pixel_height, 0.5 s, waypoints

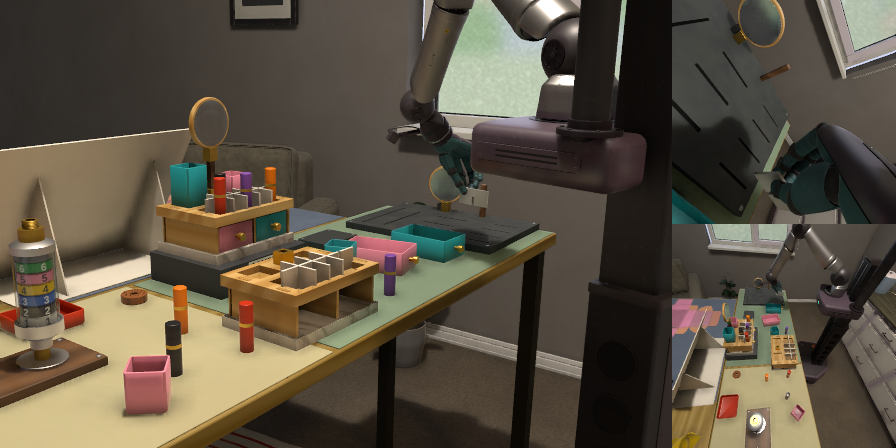R 305 327 1676, 34 91 -23, 57 0 82, 0, tips 16 40 124, 21 54 126, 4 53 126, -12 47 121, -28 49 109. Base. Camera 452, 0 24 97, 100 -1 0

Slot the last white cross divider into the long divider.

R420189154499496500500t501516494i499489496m501493497r500499500l500501500 B500500500
